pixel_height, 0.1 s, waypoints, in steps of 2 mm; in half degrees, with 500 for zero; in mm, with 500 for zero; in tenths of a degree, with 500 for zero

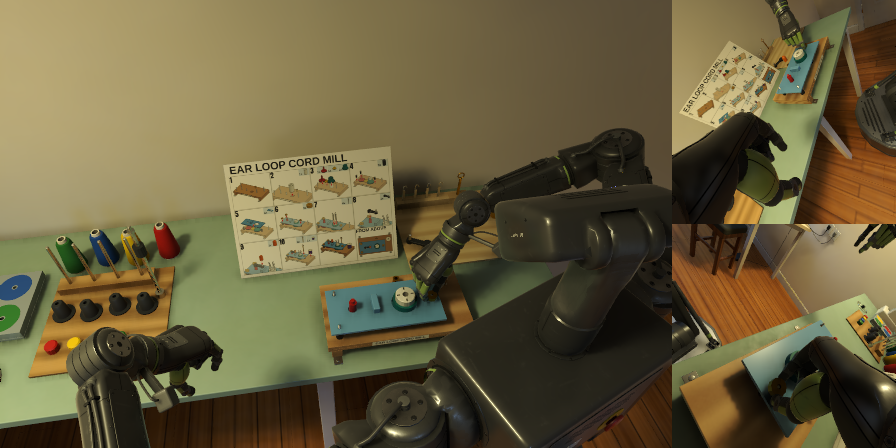R 189 912 673, 1 100 1, -81 1 -59, 8, tips 13 30 124, 15 62 125, 6 44 64, -10 41 58, -22 41 53. L -253 774 404, 1 100 -1, -61 0 -79, 25, tips 15 -19 125, 15 -74 125, 7 -44 74, -10 -41 66, -21 -39 60. Base. Camera 1770, -2 71 70, 100 3 0

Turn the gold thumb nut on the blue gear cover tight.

R430293429500529500492t505517495i503483494m500501498r500501498l500501498 L202376498500500500499t500500500i500500500m500500500r500500499l499500500 B500500500
